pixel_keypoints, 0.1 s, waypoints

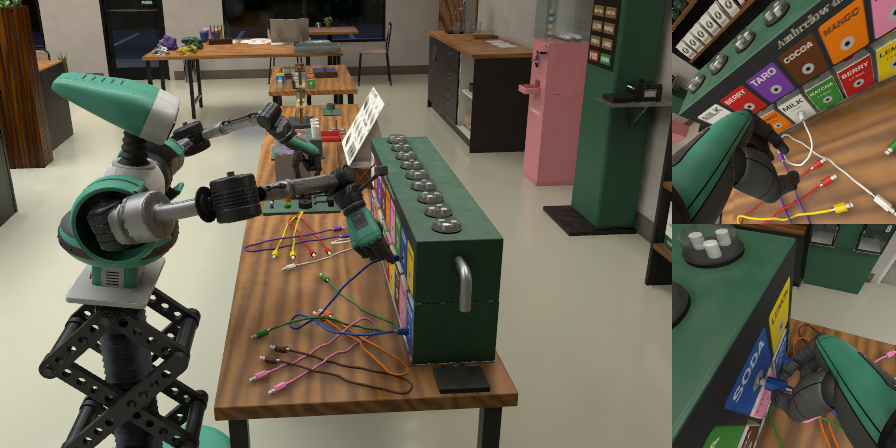R 129 79 1665, 52 70 49, 7 53 -84, 4, tips 15 34 124, 16 59 125, 6 46 62, -10 43 56, -22 42 51. L -83 -134 2070, 2 94 35, -97 9 -20, 13, tips 15 -27 124, 15 -67 126, 6 -43 74, -10 -41 66, -22 -40 59. Base. Camera 875, -2 -93 -36

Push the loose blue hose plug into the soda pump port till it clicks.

R531492503557543499557549502t506531485i507469483m500499501r500500499l501499501 L470373500465433500479431501t500500500i500499499m500500500r500500500l500500500 B500501501
